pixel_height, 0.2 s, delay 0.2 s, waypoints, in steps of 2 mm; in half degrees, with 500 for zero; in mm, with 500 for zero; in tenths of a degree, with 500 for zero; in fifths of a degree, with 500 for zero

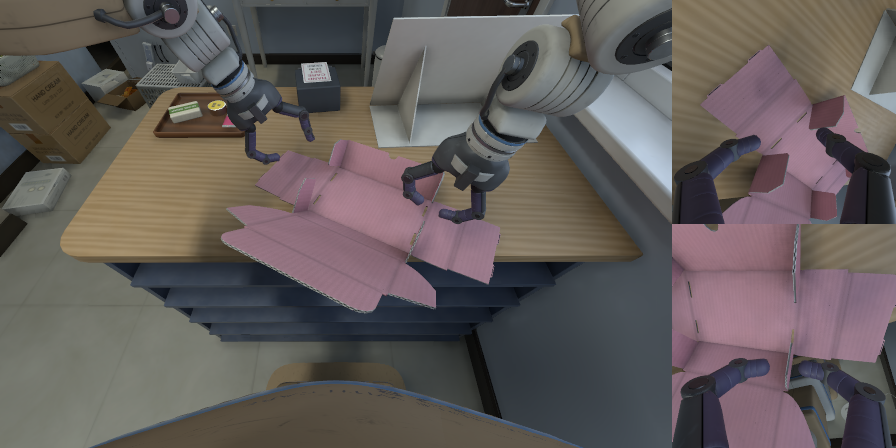R 155 351 278, -18 98 9, 87 21 -45, 29, tips 0 -23 130, 0 23 130. L -92 353 435, 39 91 15, 82 -42 40, 62, tips 0 46 146, 0 -33 134. Base. Head 0 54. Camera 1309, 0 82 58, 100 0 0

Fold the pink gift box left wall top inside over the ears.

R427209479500500500501t500499500i500501501 L303138484533545516476t500484484i500509496 B500499500
